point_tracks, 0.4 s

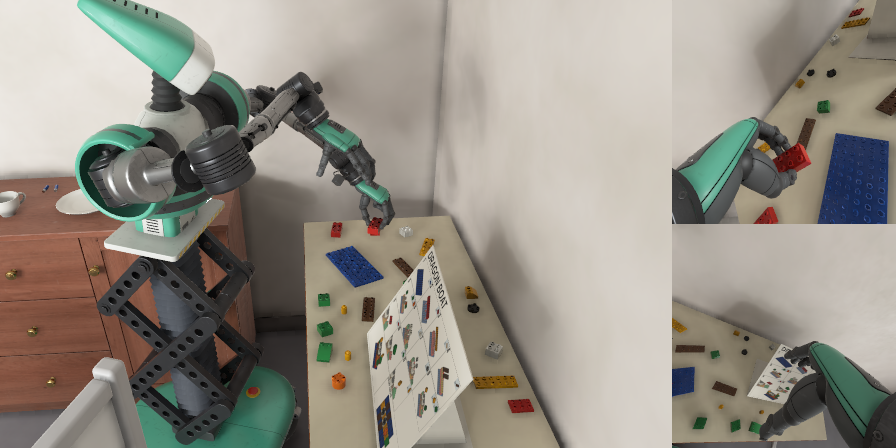R 21 -114 1320, 2 87 50, 97 11 -23, 96, tips 15 -12 123, 21 106 124, 4 106 125, -13 107 122, -28 104 102. L 116 -4 1701, 2 86 50, -95 -13 27, 25, tips 15 -27 124, 24 -67 125, 6 -68 125, -10 -43 56, -22 -42 51. Base. Camera 1700, -2 -87 -50
0: (343.4, 123.1, 1.261)
1: (319.6, 170.9, 1.333)
2: (368.9, 175.4, 1.307)
3: (0.015, -0.012, 0.123)
4: (0.021, 0.106, 0.124)
5: (0.004, 0.106, 0.125)
6: (-0.013, 0.107, 0.122)
7: (-0.028, 0.104, 0.102)
10: (375.1, 185.2, 1.641)
11: (367.0, 220.8, 1.707)
12: (382.0, 222.8, 1.695)
13: (0.015, -0.027, 0.124)
14: (0.024, -0.067, 0.125)
15: (0.006, -0.068, 0.125)
16: (-0.010, -0.043, 0.056)
17: (-0.022, -0.042, 0.051)
base: (0.000, 0.000, 0.000)

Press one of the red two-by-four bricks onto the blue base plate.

0: (343.4, 123.0, 1.261)
1: (319.6, 170.9, 1.334)
2: (369.0, 175.4, 1.307)
10: (361.7, 192.8, 1.656)
11: (356.4, 228.9, 1.716)
12: (366.6, 228.8, 1.716)
13: (0.019, -0.060, 0.111)
14: (0.023, -0.050, 0.120)
15: (0.005, -0.052, 0.118)
16: (-0.011, -0.043, 0.055)
17: (-0.021, -0.041, 0.051)
